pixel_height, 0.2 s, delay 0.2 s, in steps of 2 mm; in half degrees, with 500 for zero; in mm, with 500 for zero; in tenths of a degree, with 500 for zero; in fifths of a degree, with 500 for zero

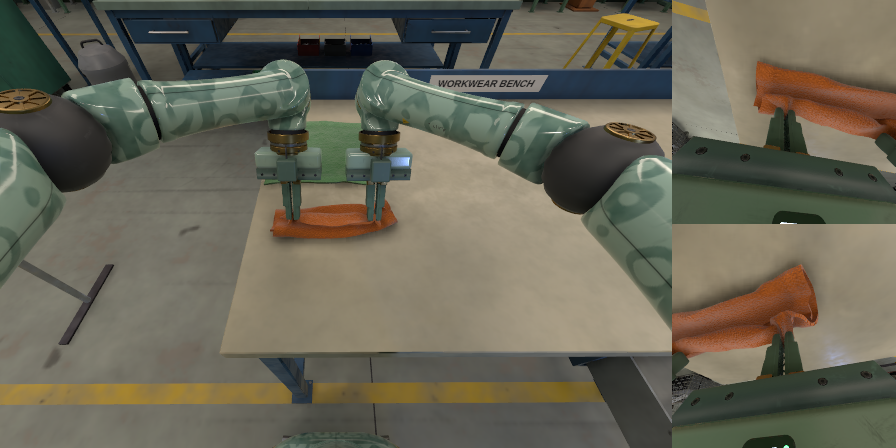R 74 397 342, 1 91 -41, 100 0 2, 4. L -84 398 345, -2 91 -40, 100 2 1, 4. Base. Head 0 52. Camera 1265, 0 78 62, 100 0 0

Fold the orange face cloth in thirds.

R376220439505500500496 L290220440505500499496
